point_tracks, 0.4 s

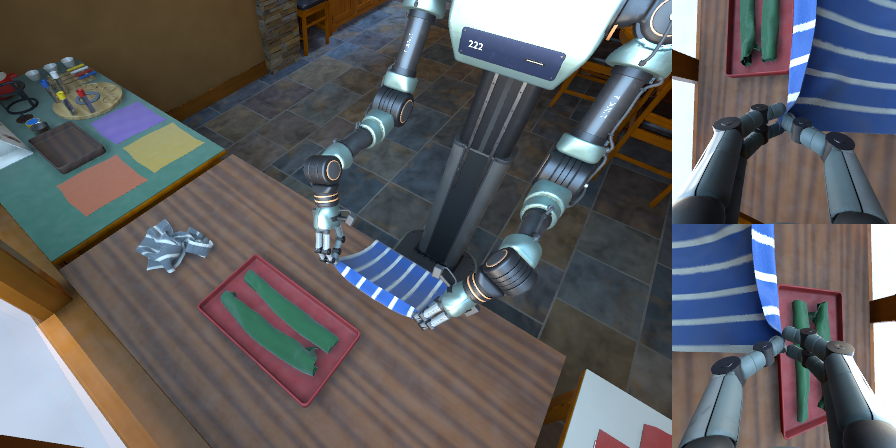R -8 90 876, 10 94 32, -57 32 -76, 0, tips 0 -8 144, 12 6 145, -12 9 146. L 199 217 777, -55 54 64, 56 -32 76, 0, tips 0 4 142, 12 -6 144, -12 -6 145. Base. Camera 1724, 0 -62 -78
0: (327.2, 213.8, 0.838)
1: (334.3, 255.6, 0.884)
2: (329.9, 258.7, 0.869)
3: (0.000, -0.008, 0.144)
4: (0.012, 0.006, 0.145)
5: (-0.012, 0.009, 0.146)
10: (460.9, 295.2, 0.700)
11: (421.9, 313.7, 0.784)
12: (418.7, 318.3, 0.769)
13: (0.000, 0.004, 0.142)
14: (0.012, -0.006, 0.144)
15: (-0.012, -0.006, 0.145)
base: (0.000, 0.000, 0.000)

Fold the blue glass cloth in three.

0: (324.9, 219.0, 0.837)
1: (330.9, 260.9, 0.883)
2: (326.4, 264.0, 0.867)
3: (0.000, 0.010, 0.134)
4: (0.012, -0.007, 0.139)
5: (-0.012, -0.006, 0.139)
10: (456.6, 300.7, 0.701)
11: (418.2, 319.9, 0.782)
12: (415.0, 324.5, 0.767)
13: (0.000, -0.009, 0.135)
14: (0.012, 0.005, 0.139)
15: (-0.012, 0.005, 0.139)
